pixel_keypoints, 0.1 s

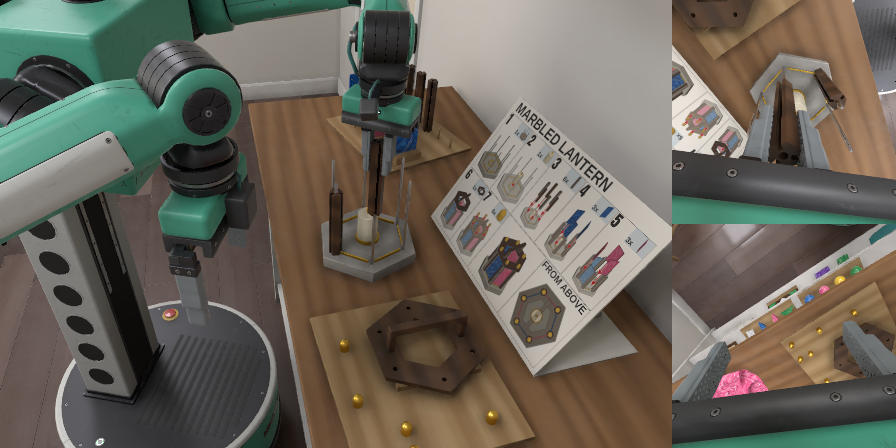R -125 52 602, -1 78 63, 18 -62 77, 110. L 67 -97 910, -1 78 63, -90 -28 34, 22. Base. Camera 740, 1 -78 -63

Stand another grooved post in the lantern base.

R368433500361637500402514500 L543349534534442527544446535 B500500500
